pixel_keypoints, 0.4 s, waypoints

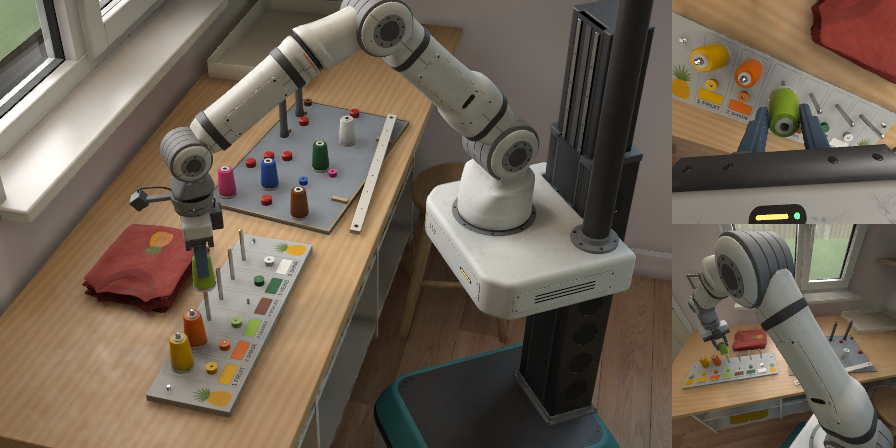R -233 67 1638, 2 80 60, -22 -58 78, 34. Base. Camera 1176, -2 -80 -60

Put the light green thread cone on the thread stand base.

R360494510368589512366563508 B500500500
